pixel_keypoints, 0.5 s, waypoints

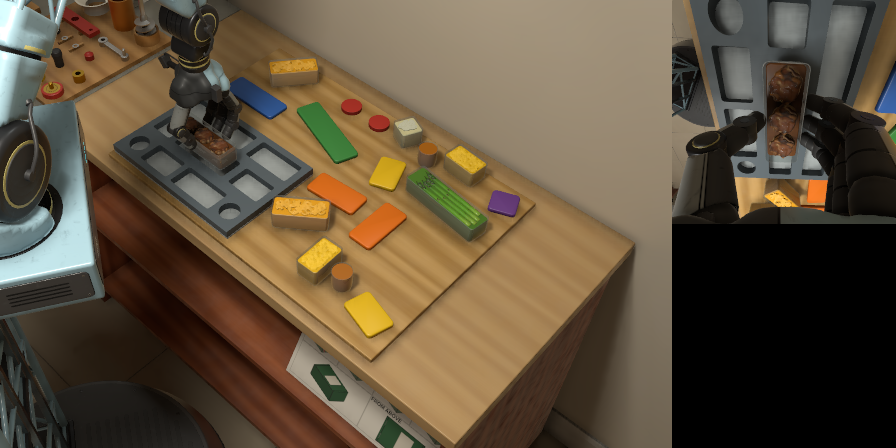R -274 -191 1691, -2 66 75, 68 -54 49, 48, tips 0 -37 176, 30 34 178, 0 34 178, -30 34 178. Base. Camera 1243, 2 -66 -75

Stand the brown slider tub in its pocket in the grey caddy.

R364304506361380508379362504t500510498i500495499m500495499r500495499 B500500500
